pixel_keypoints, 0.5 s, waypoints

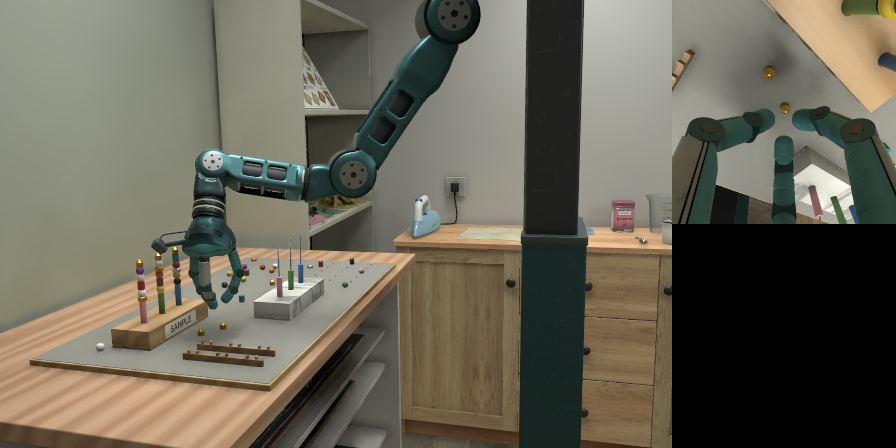R -229 140 1232, 5 96 28, 9 -28 95, 19, tips 0 -18 153, 15 9 152, -16 9 152. Base. Camera 405, -3 -99 -16

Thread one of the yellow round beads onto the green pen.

R366541498366641482366630488t500500499i500501500m500501500
